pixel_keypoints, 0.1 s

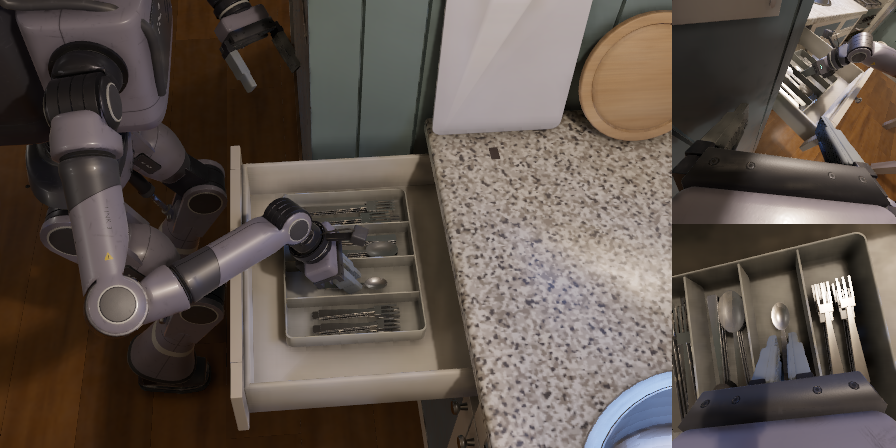R 27 99 1368, 50 50 71, 6 80 -60, 15. L -118 -276 1434, 51 86 0, -74 44 -51, 94. Camera 1935, 1 -60 -80

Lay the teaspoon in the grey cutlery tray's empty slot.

R481534500514567503515599498 L402191500
